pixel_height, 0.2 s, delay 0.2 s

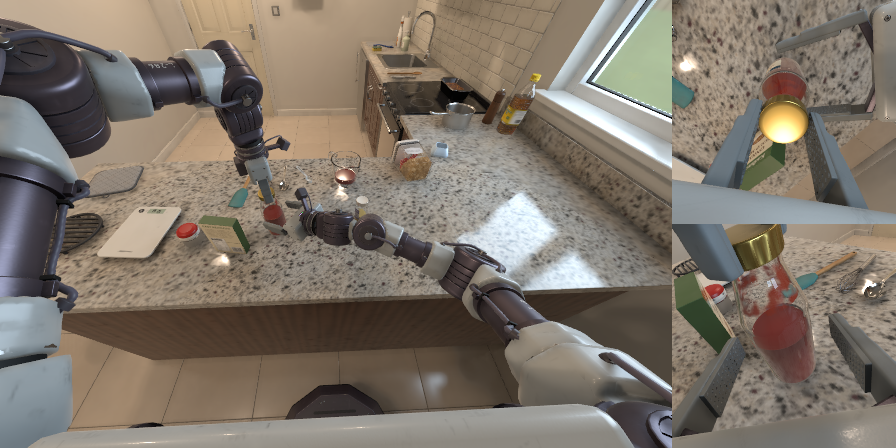R -172 486 466, -78 34 52, 54 -6 84, 88. L -190 413 471, 0 100 7, 41 6 -91, 43. Camera 598, 0 75 66, 100 0 0

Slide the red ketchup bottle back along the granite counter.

R270213096501501499458 L266194186500500500491
